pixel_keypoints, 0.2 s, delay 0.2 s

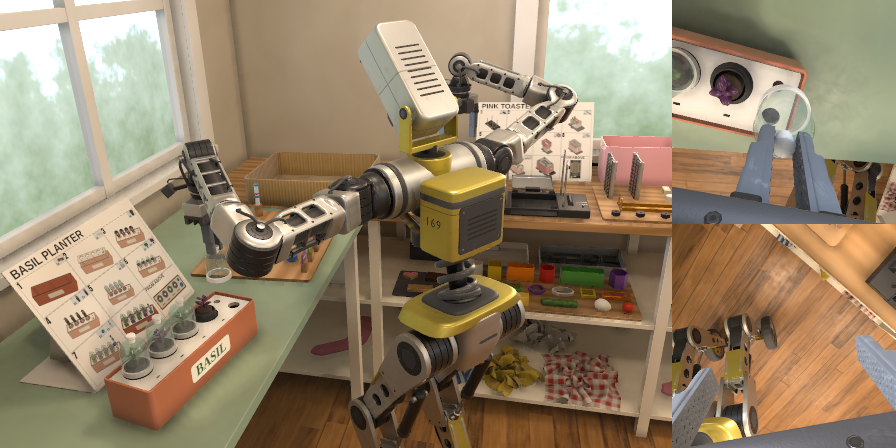R 361 -258 1762, 5 92 39, 81 -27 52, 110. L -269 49 1318, 7 92 39, 40 -38 83, 16. Base. Camera 1583, -6 -92 -39

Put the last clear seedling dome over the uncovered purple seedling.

R621308500 L353474455365550451359556461
